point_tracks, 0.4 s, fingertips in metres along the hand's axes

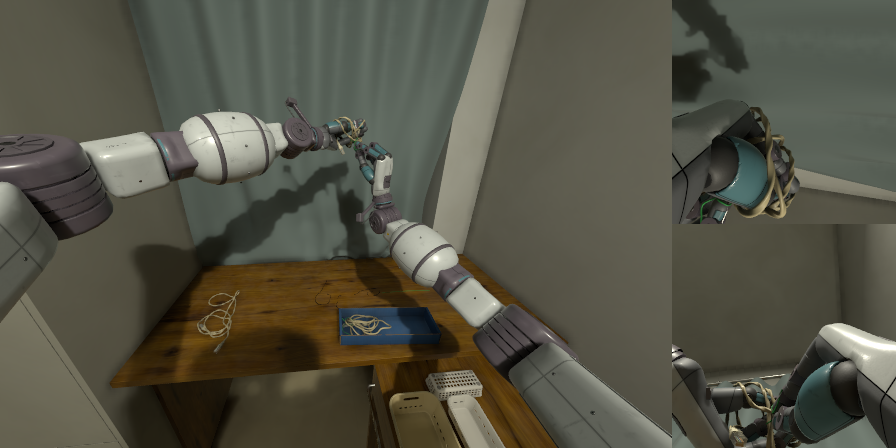R 76 -247 715, -55 -78 31, 43 -58 -70, 0, tips 19 48 154, 26 61 154, 8 55 79. L 76 -320 724, 92 -40 6, 2 -10 -100, 0, tips 16 -58 152, 31 -57 153, 5 -65 156. Base. Head 0 23. Camera 772, 0 -92 -39
0: (381.8, 172.3, 0.678)
1: (357.2, 148.2, 0.722)
2: (360.4, 143.1, 0.708)
3 thumb: (0.019, 0.048, 0.154)
4 index: (0.026, 0.061, 0.154)
5 middle: (0.008, 0.055, 0.079)
10: (324.5, 137.8, 0.717)
11: (359.0, 122.3, 0.714)
12: (358.3, 125.6, 0.734)
13 thumb: (0.016, -0.058, 0.152)
14 index: (0.031, -0.057, 0.153)
15 middle: (0.005, -0.065, 0.156)
base: (0.000, 0.000, 0.000)
head: (-0.001, 0.399)

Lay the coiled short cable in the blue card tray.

0: (382.4, 171.5, 0.674)
1: (355.4, 149.8, 0.722)
2: (362.3, 139.5, 0.697)
3 thumb: (0.022, 0.030, 0.153)
4 index: (0.022, 0.088, 0.154)
5 middle: (0.008, 0.054, 0.092)
10: (324.0, 136.8, 0.713)
11: (358.8, 121.2, 0.708)
12: (358.1, 124.6, 0.728)
13 thumb: (0.023, -0.069, 0.148)
14 index: (0.030, -0.051, 0.151)
15 middle: (0.006, -0.057, 0.152)
